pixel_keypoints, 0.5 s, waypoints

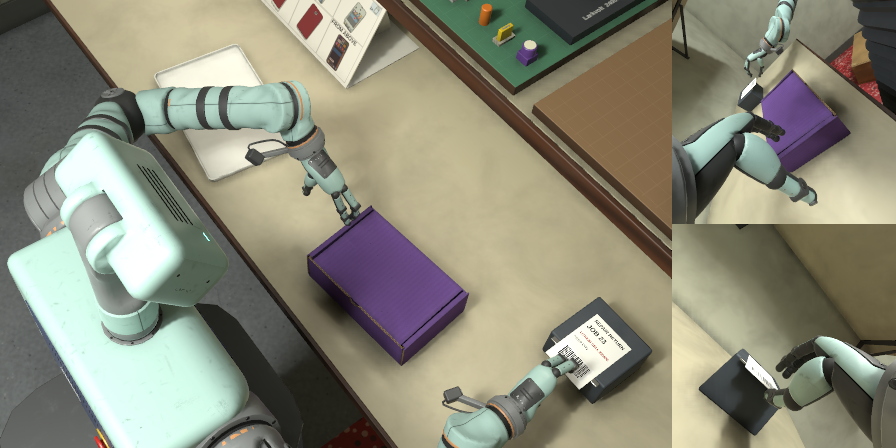R 338 229 1288, 61 -2 79, 55 -72 -43, 26, tips 13 20 104, 18 58 105, 3 59 106. L -14 -33 1431, 0 52 85, -79 -52 33, 79, tips 13 7 104, 17 -85 105, 3 -85 106. Base. Camera 1312, 0 -52 -85

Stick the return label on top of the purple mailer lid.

R699726521719723520741692519t500500500i500500500m500500500 L490409500469449499513492501t500500500i500500500m500500500 B500500500
